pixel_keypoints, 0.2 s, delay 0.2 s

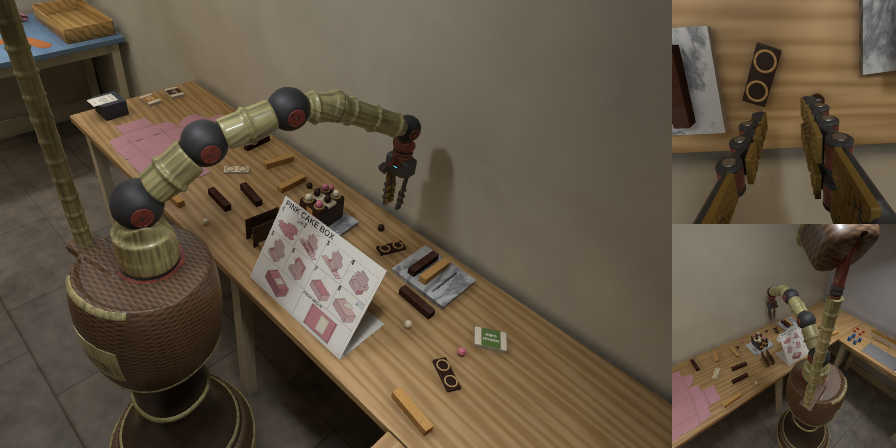R 195 -78 1698, -7 76 65, -68 -52 52, 32. Base. Camera 1222, 7 -76 -65

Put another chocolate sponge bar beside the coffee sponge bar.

R562420500562470500551459500 B536619498
